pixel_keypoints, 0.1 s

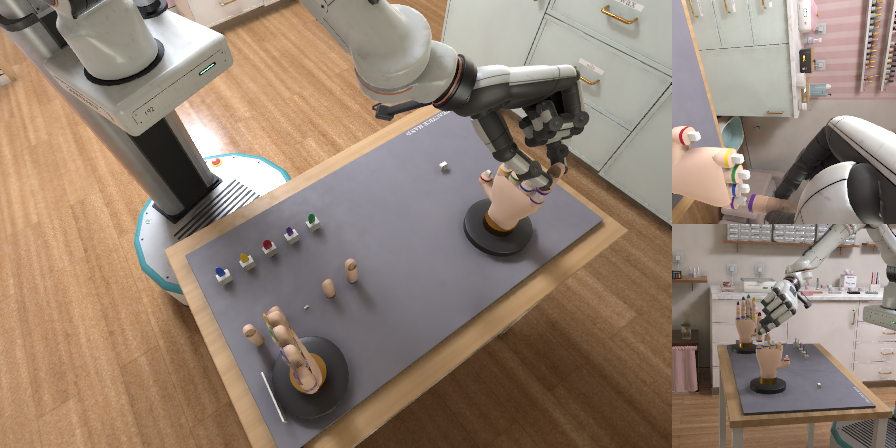R 307 -76 529, 58 78 22, 75 -62 21, 2, tips 22 51 176, 22 85 178, 9 64 89, -15 61 79, -31 59 72. Base. Camera 1373, -8 -52 -85

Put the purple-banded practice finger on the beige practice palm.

R671314504706425503714414503t501519494i503483494m500500500r500500499l501499500 B500500500
